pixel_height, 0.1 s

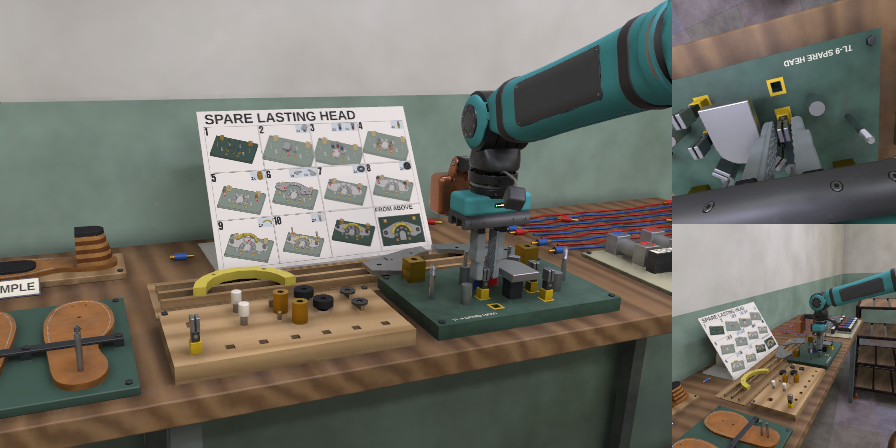R 229 336 927, 0 100 0, -93 0 -36, 17. Base. Camera 379, 0 28 96, 100 -2 0

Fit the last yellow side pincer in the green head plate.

R484263051500500500508 B500500500
